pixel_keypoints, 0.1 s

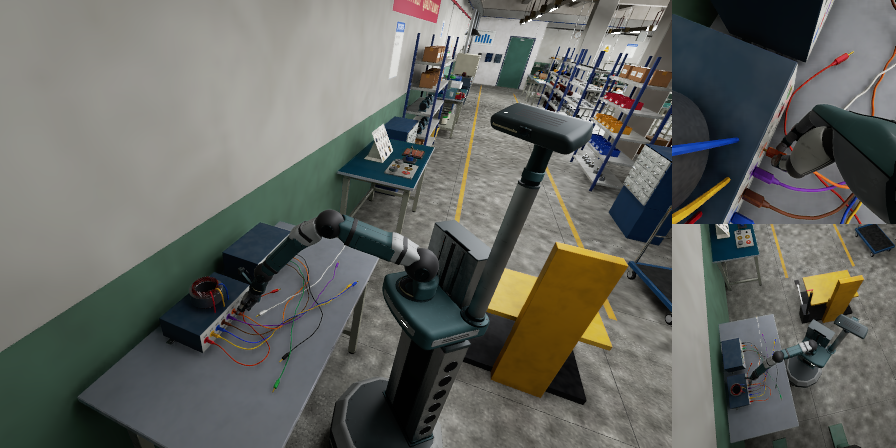R -400 363 1394, -67 74 -6, 22 27 94, 0, tips 13 38 124, 16 57 124, 7 45 63. Base. Camera 1108, 8 -86 -51

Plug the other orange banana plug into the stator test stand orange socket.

R422595501400628501402628501t503515494i502486495m500500500 B500500500
